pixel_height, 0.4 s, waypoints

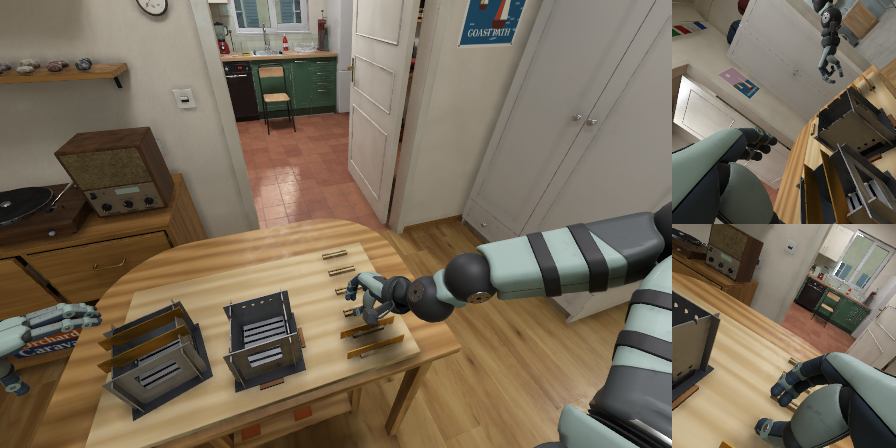R 40 498 338, -40 91 0, -26 -11 96, 22, tips 13 22 104, 19 57 105, 5 57 105, -8 34 55. L -413 411 190, 30 91 30, -64 42 -65, 81, tips 13 22 96, 18 -101 97, 3 -102 98, -10 -102 95. Base. Camera 644, 0 63 77, 100 0 0

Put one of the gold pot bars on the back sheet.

R370315082500500499500t500500500i500500500m500500500r500500500 L063353233t500500500i500500500m500500499r500500500 B500500500
